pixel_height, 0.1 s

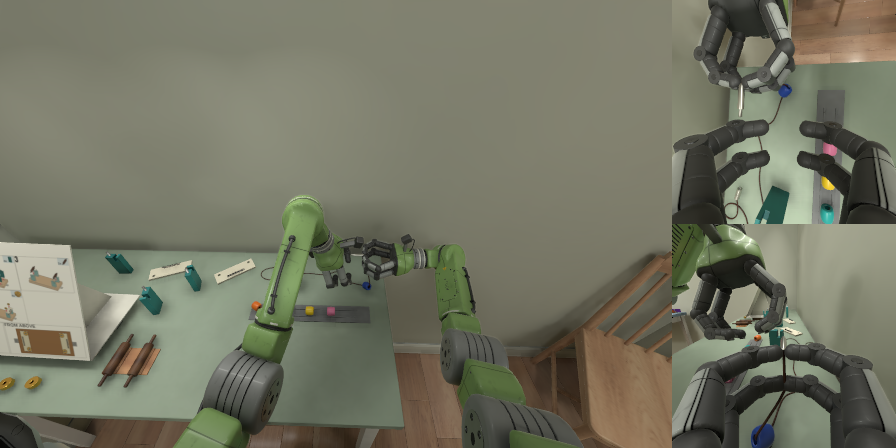R 73 562 490, -100 4 2, 2 0 100, 1, tips 18 -8 131, 18 9 131, -18 5 130, -18 -5 130. L 19 551 440, 33 92 20, 0 22 -98, 29, tips 18 22 131, 18 -23 131, -18 -23 131, -18 22 131. Base. Camera 664, 0 65 76, 100 0 0

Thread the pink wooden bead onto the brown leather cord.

R358259102500500500499t500507495i500487492m500489493r500511493 L341278097492505484499t500500500i500500500m500500500r500500500 B500500500
